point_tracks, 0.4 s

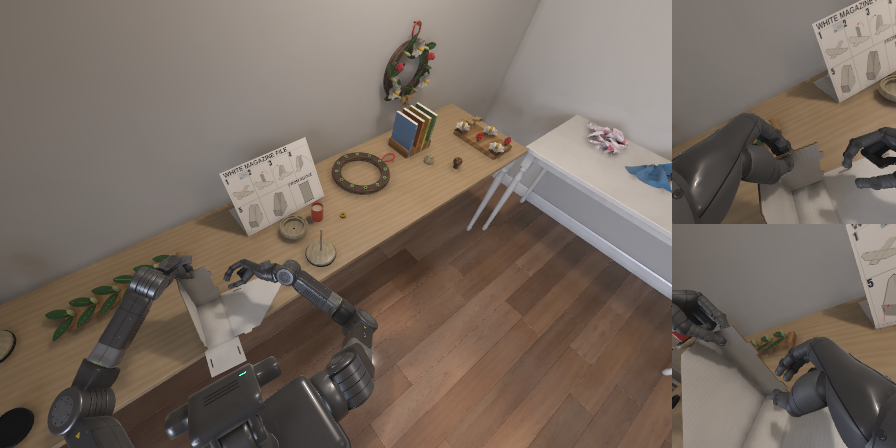R -376 204 1132, -80 60 0, -53 -70 49, 18, tips 15 30 124, 24 63 125, 6 64 125, -10 41 62, -22 40 57. L -479 166 1049, 24 47 85, 52 68 -52, 0, tips 15 -41 124, 23 -53 125, 7 -54 125, -10 -40 63, -21 -39 57. Base. Camera 1961, 4 -62 -78
0: (255.8, 260.2, 1.131)
1: (230.8, 284.8, 1.123)
2: (226.9, 276.4, 1.141)
3: (0.015, 0.030, 0.124)
4: (0.024, 0.063, 0.125)
5: (0.006, 0.064, 0.125)
6: (-0.010, 0.041, 0.062)
7: (-0.022, 0.040, 0.057)
10: (163.7, 260.0, 0.947)
11: (190.0, 275.7, 1.044)
12: (188.3, 271.1, 1.054)
13: (0.015, -0.041, 0.124)
14: (0.023, -0.053, 0.125)
15: (0.007, -0.054, 0.125)
16: (-0.010, -0.040, 0.063)
17: (-0.021, -0.039, 0.057)
base: (0.000, 0.000, 0.000)

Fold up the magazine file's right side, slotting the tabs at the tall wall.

0: (266.6, 267.0, 1.082)
1: (245.7, 290.5, 1.113)
2: (242.9, 281.2, 1.132)
6: (-0.010, 0.041, 0.065)
7: (-0.022, 0.040, 0.058)
10: (164.0, 260.5, 0.949)
11: (190.2, 276.2, 1.046)
12: (188.5, 271.6, 1.057)
13: (0.019, -0.069, 0.111)
14: (0.020, -0.040, 0.120)
15: (0.005, -0.042, 0.118)
16: (-0.010, -0.041, 0.058)
17: (-0.021, -0.040, 0.053)
